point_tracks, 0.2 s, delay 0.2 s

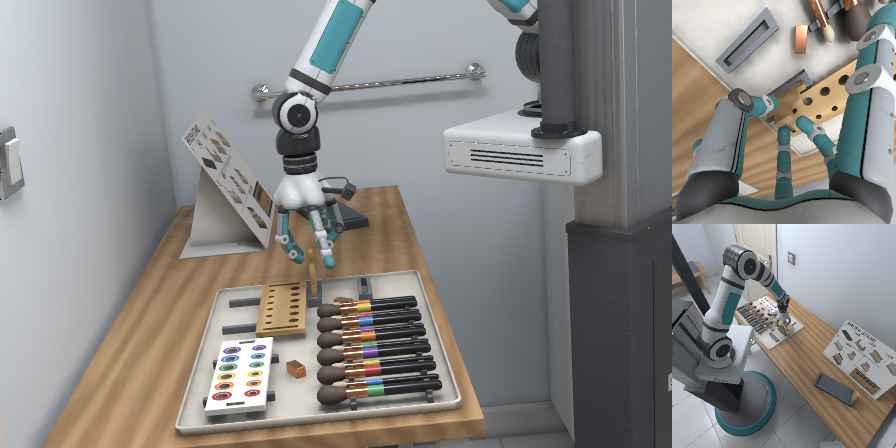R -47 51 1672, 10 96 26, -100 10 1, 32, tips 0 -24 146, 109 -35 133, 14 20 147, -14 19 147, -109 -36 133. Base. Camera 571, -10 -96 -26
0: (301.8, 186.2, 1.641)
1: (323.5, 250.0, 1.672)
2: (294.3, 252.9, 1.672)
3: (0.000, -0.024, 0.146)
4: (0.109, -0.035, 0.133)
5: (0.014, 0.020, 0.147)
6: (-0.014, 0.019, 0.147)
7: (-0.109, -0.036, 0.133)
base: (0.000, 0.000, 0.000)

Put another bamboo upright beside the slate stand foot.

0: (303.4, 199.3, 1.646)
1: (325.1, 262.7, 1.678)
2: (295.6, 265.5, 1.678)
3: (0.000, -0.025, 0.146)
4: (0.112, -0.036, 0.130)
5: (0.014, 0.019, 0.146)
6: (-0.014, 0.019, 0.146)
7: (-0.111, -0.037, 0.131)
